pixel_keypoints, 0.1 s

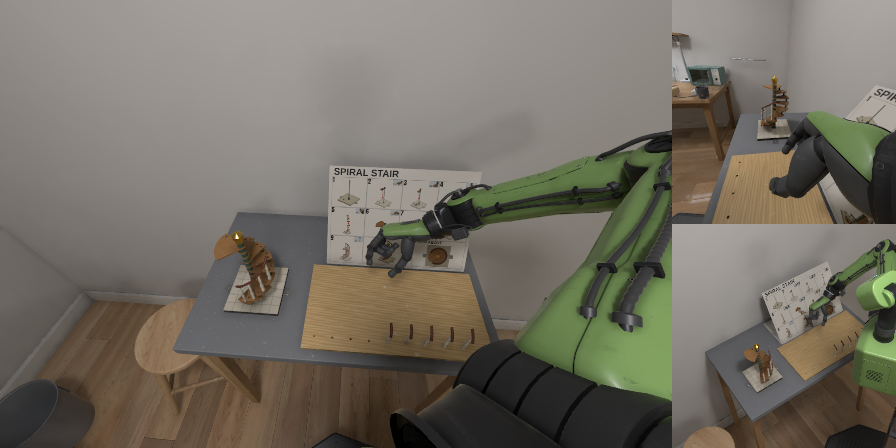R 106 98 629, -36 87 33, -86 -44 25, 25, tips 15 20 124, 15 75 125, 7 44 74, -10 40 66. Base. Head -29 46. Camera 699, 0 -70 -72

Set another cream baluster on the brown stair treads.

R567523487554596490542589479t500512500i500489500m500500501r500500500 B500500500
